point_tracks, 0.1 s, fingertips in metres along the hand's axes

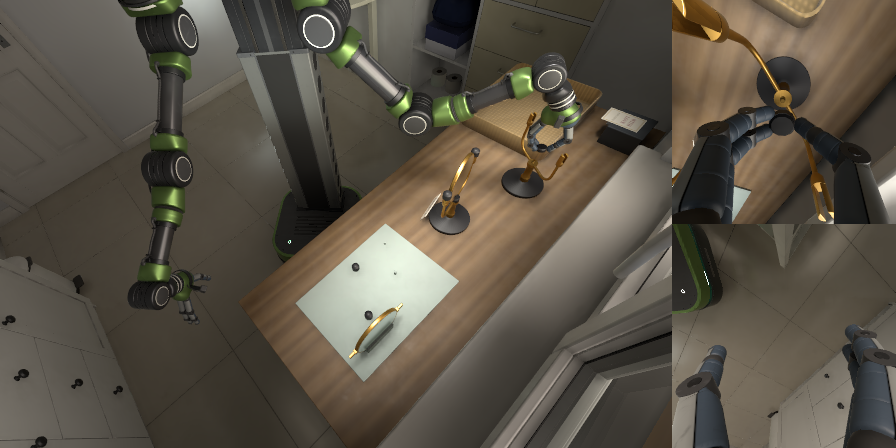R -447 245 1061, 13 54 83, -11 84 -52, 126, tips 0 -75 146, 12 74 147, -12 74 147. L 622 -234 967, 13 54 83, 88 32 -34, 21, tips 0 19 145, 12 -19 146, -12 -19 146. Base. Camera 946, -13 -54 -83
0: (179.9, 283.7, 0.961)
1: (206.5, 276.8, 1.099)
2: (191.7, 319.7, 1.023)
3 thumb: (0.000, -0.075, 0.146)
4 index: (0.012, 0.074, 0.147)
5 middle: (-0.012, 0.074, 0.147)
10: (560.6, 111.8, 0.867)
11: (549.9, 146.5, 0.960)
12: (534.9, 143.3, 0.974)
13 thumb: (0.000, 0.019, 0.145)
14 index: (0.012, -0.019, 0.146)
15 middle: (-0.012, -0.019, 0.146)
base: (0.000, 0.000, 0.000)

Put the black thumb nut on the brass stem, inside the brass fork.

0: (179.8, 283.9, 0.961)
1: (206.5, 276.9, 1.099)
2: (191.7, 319.9, 1.023)
10: (554.8, 119.9, 0.897)
11: (542.9, 152.2, 0.992)
12: (533.4, 150.4, 1.001)
13 thumb: (0.000, 0.010, 0.142)
14 index: (0.012, -0.012, 0.144)
15 middle: (-0.012, -0.010, 0.143)
